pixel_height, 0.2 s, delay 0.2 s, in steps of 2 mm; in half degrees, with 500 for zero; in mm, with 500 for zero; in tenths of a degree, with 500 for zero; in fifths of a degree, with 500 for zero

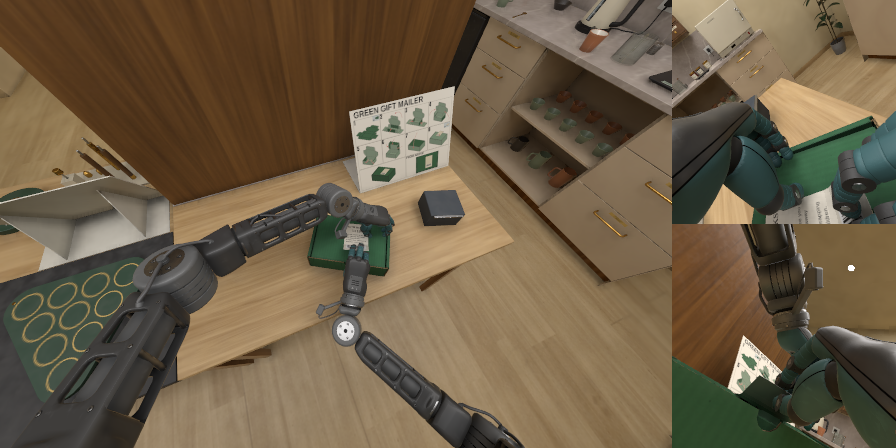R 60 624 273, 18 43 88, 11 -90 42, 0, tips 15 42 123, 22 51 125, 4 53 124, -10 43 56. L 127 629 331, 14 99 2, -98 14 -12, 30, tips 19 -27 123, 24 -72 125, 6 -72 125, -10 -40 66. Base. Head 0 60. Camera 1504, 0 87 50, 100 0 0

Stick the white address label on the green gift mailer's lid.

R355249440500500500500t505525488i496480489m501489494r500500500 L374234433501501499511t489512501i500500500m500500500r501500500 B500500500 E500500
